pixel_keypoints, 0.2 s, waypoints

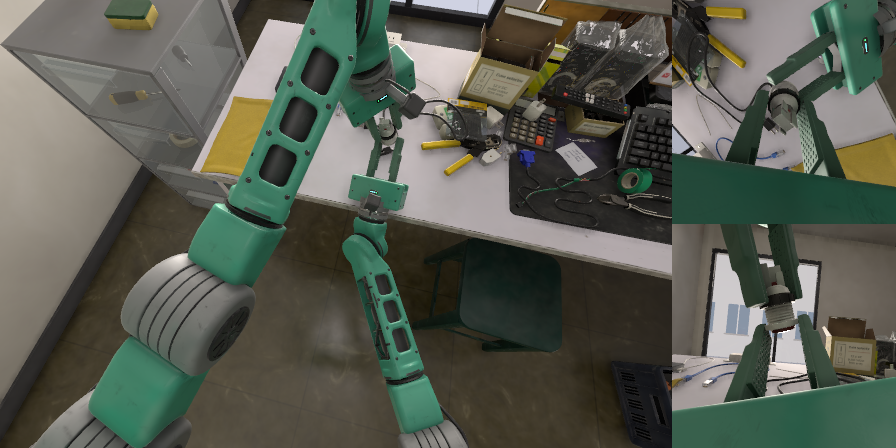R 108 -175 526, 19 -95 -25, 86 28 -42, 31. L 97 -175 503, 34 27 90, -85 51 17, 33. Base. Camera 548, 0 -36 -93

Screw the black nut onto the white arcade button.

R540455499549366488558368512 L536290501536375502564347499 B500500500
